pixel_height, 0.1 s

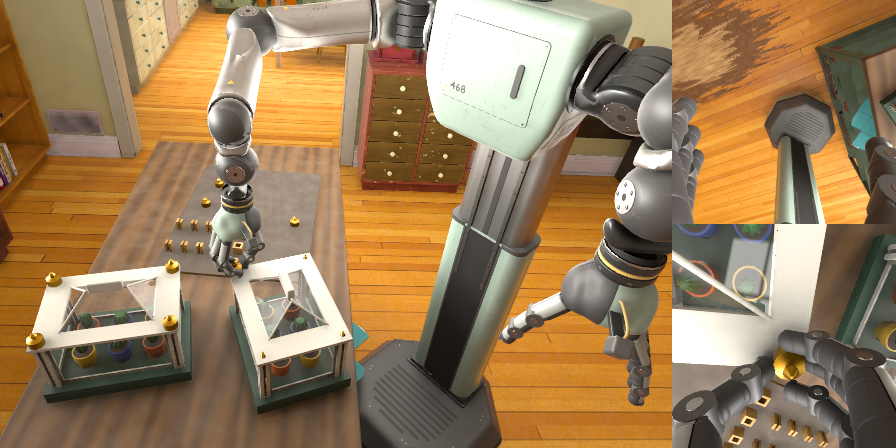R -159 680 723, -5 100 -4, -85 -6 -53, 19, tips 0 -15 145, 23 5 143, 0 22 148, -23 6 143. L 321 469 365, 1 100 0, -91 0 41, 126, tips 0 76 145, 23 -74 147, 0 -74 147, -23 -74 147. Base. Camera 847, 4 61 79, 100 -6 0

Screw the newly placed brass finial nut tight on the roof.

R236263168500500499487t500500499i500501500m500501500r500501500 L571354377 B500500500
